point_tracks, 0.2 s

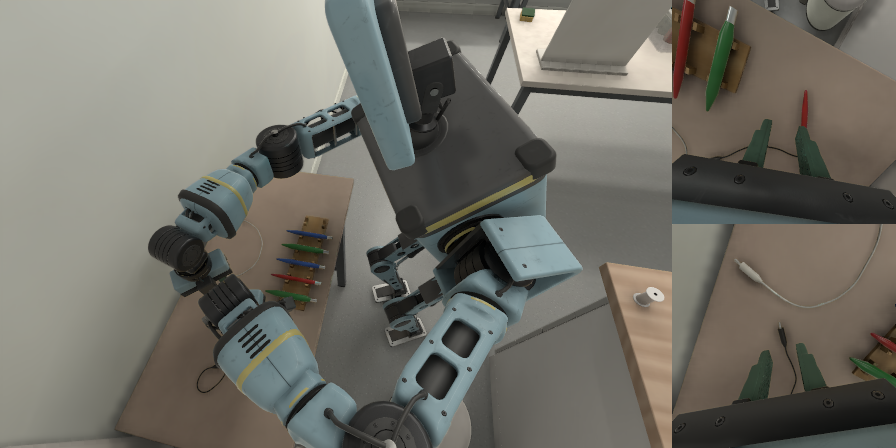R -288 158 733, 4 54 84, 86 -45 25, 32. L -169 241 666, 3 54 84, 0 84 -54, 32. Base. Camera 750, -4 -55 -84
0: (196.4, 266.9, 0.632)
1: (207.2, 292.7, 0.727)
2: (227.4, 282.2, 0.740)
10: (243.4, 316.3, 0.565)
11: (257.5, 343.7, 0.652)
12: (260.7, 319.6, 0.680)
base: (0.000, 0.000, 0.000)

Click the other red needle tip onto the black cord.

0: (196.3, 266.8, 0.632)
1: (207.1, 292.7, 0.726)
2: (227.4, 282.1, 0.739)
10: (259.7, 294.2, 0.584)
11: (270.5, 323.7, 0.671)
12: (274.6, 301.0, 0.699)
